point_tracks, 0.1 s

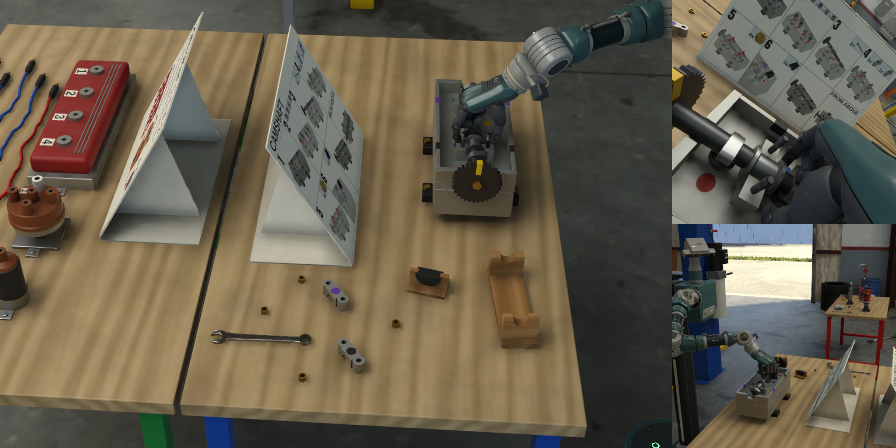R 269 -163 2040, -7 78 62, -100 -9 0, 29, tips 15 16 124, 15 77 125, 6 44 75, -10 40 66, -21 39 60. Base. Camera 1308, 0 -77 -64
0: (483.8, 85.5, 1.966)
1: (486.5, 140.1, 2.040)
2: (461.2, 137.7, 2.040)
3: (0.015, 0.016, 0.124)
4: (0.015, 0.077, 0.125)
5: (0.006, 0.044, 0.075)
6: (-0.010, 0.040, 0.066)
7: (-0.021, 0.039, 0.060)
base: (0.000, 0.000, 0.000)

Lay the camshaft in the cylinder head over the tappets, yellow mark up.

0: (482.8, 83.7, 1.959)
1: (486.7, 137.5, 2.035)
2: (461.4, 135.4, 2.036)
3: (0.015, 0.015, 0.124)
5: (0.006, 0.043, 0.075)
